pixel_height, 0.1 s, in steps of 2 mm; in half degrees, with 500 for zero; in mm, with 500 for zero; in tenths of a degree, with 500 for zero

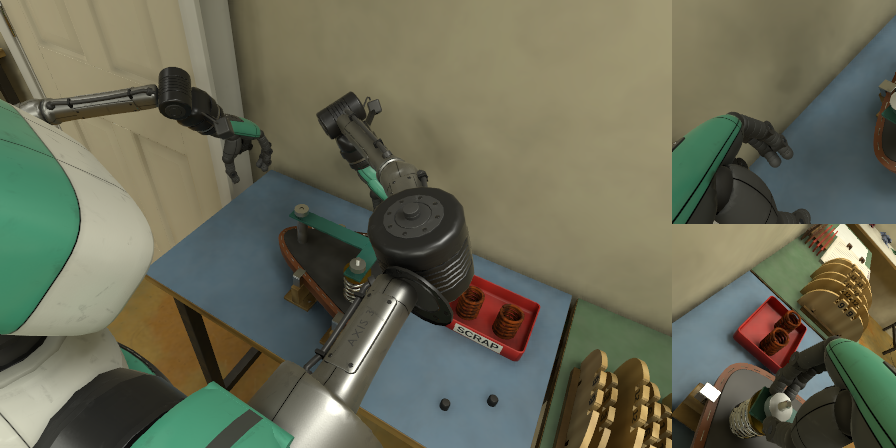R 114 541 584, -1 100 -1, 90 1 -44, 21, tips 17 29 124, 24 63 125, 7 67 125, -10 43 56, -22 42 51. L -164 517 700, 0 100 0, -71 0 -71, 50, tips 15 -14 124, 24 -79 126, 7 -79 125, -10 -40 66, -22 -39 60. Base. Camera 1514, 2 69 73, 100 -2 0

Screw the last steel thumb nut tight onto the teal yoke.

R390215493500500501502t500499500i500501500m500502500r500500500l500500500 L247169499500500500501t500501500i500500500m500500500r500500499l500500500 B500500500
